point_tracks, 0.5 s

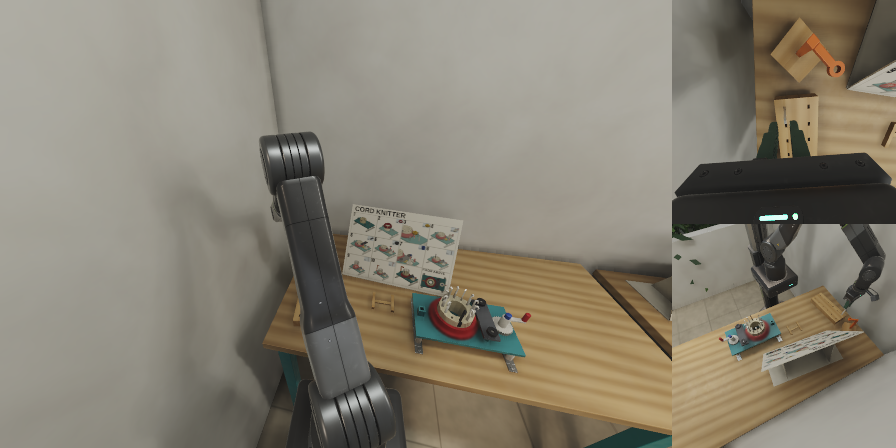R -116 128 899, 0 82 57, 100 3 -4, 16. Base. Camera 1562, 0 -82 -57
0: (303.0, 231.1, 0.831)
1: (300.9, 255.6, 0.900)
2: (310.1, 255.9, 0.899)
base: (0.000, 0.000, 0.000)

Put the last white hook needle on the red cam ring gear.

0: (303.7, 233.4, 0.836)
1: (301.5, 257.5, 0.905)
2: (310.7, 257.8, 0.903)
